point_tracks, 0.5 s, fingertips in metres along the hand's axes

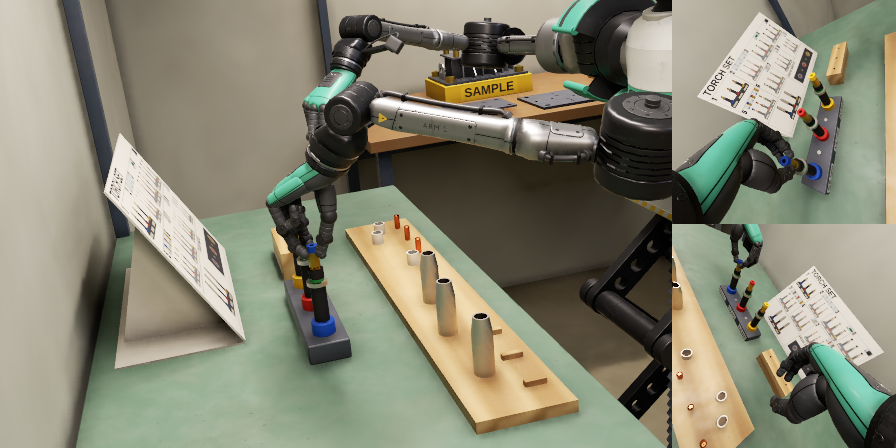R 2 -139 1449, 12 94 32, -73 30 -61, 29, tips 15 25 124, 23 69 126, 6 69 125, -10 40 66, -21 39 59. L -31 33 1088, 13 94 31, 82 7 -57, 7, tips 15 -36 124, 24 -57 125, 6 -58 126, -10 -41 57, -21 -41 51. Base. Camera 519, -12 -94 -32
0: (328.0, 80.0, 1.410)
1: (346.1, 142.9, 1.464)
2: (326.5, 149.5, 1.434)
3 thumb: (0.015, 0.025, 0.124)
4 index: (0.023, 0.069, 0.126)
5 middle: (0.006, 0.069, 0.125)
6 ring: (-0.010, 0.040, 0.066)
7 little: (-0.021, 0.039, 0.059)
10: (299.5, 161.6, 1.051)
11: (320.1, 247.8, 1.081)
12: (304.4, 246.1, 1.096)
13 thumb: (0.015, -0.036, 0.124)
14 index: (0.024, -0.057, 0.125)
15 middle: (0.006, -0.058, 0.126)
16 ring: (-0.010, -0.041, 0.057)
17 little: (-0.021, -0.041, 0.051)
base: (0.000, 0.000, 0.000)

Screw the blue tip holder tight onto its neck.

0: (328.2, 79.9, 1.410)
1: (346.3, 142.7, 1.464)
2: (326.6, 149.4, 1.434)
10: (299.5, 161.6, 1.050)
11: (313.4, 249.1, 1.079)
12: (309.7, 244.7, 1.097)
13 thumb: (0.015, -0.039, 0.123)
14 index: (0.023, -0.054, 0.125)
15 middle: (0.006, -0.054, 0.124)
16 ring: (-0.010, -0.042, 0.056)
17 little: (-0.022, -0.042, 0.051)
